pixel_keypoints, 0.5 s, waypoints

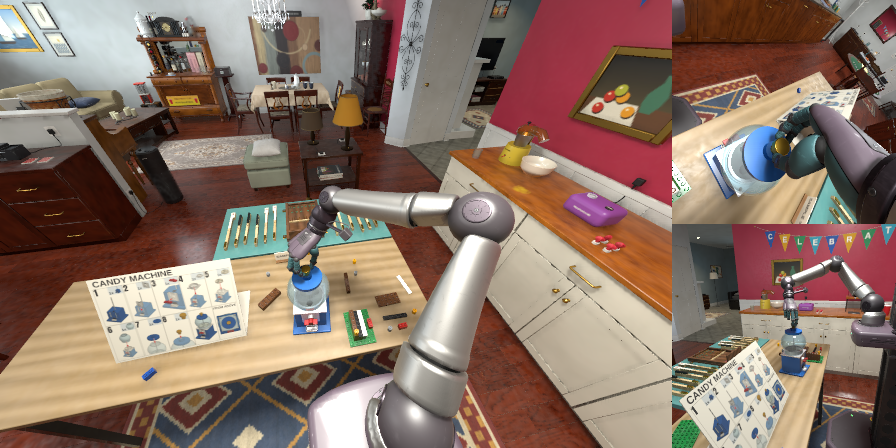R -93 140 698, 0 75 66, -82 38 -43, 20, tips 15 29 124, 24 64 125, 6 65 124, -10 40 59, -21 40 54. Base. Camera 853, 0 -75 -66

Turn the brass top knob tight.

R465525499473568481466563519t503523492i497488496m500490496r499501497l500502497 B500500500
